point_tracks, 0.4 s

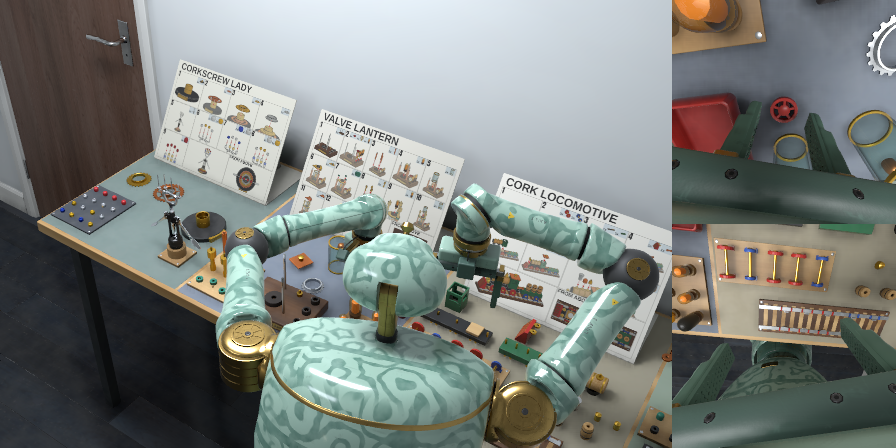R 250 139 1569, -2 80 60, 96 17 -20, 110. L 67 138 1902, -3 79 61, -59 -50 63, 46. Base. Camera 1299, 2 -80 -60
0: (469.4, 246.1, 1.496)
1: (429.2, 287.3, 1.581)
2: (495.1, 300.0, 1.556)
10: (365.6, 241.5, 1.830)
11: (354.7, 273.2, 1.923)
12: (371.7, 288.4, 1.881)
base: (0.000, 0.000, 0.000)

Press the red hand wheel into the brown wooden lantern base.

0: (469.2, 246.1, 1.496)
1: (429.1, 287.3, 1.581)
2: (494.9, 300.0, 1.556)
10: (365.7, 247.2, 1.841)
11: (354.8, 278.5, 1.935)
12: (371.7, 293.7, 1.893)
